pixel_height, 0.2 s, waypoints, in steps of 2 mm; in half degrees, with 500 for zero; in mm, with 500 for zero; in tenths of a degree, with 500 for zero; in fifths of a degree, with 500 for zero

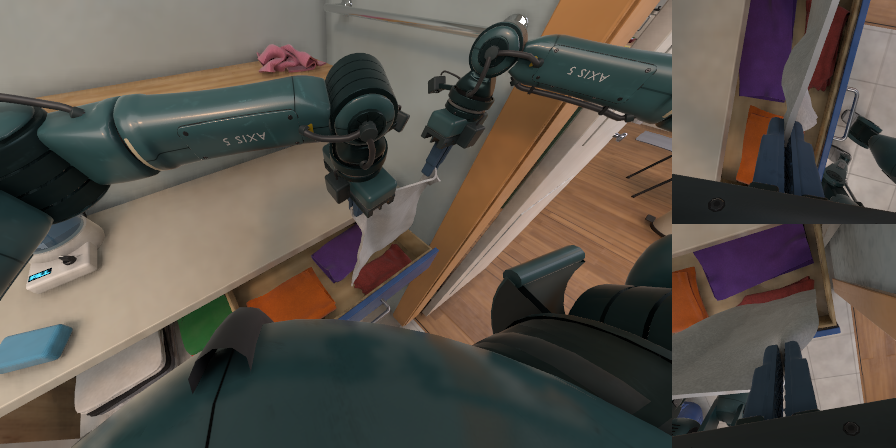R 202 282 406, -14 99 3, 82 10 57, 4. L 38 283 290, 7 95 29, 56 20 -80, 3. Base. Head -20 49. Camera 1398, 0 75 66, 100 0 0

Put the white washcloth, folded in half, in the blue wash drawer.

R426175548505505498499 L350214548494501502498 B500500499
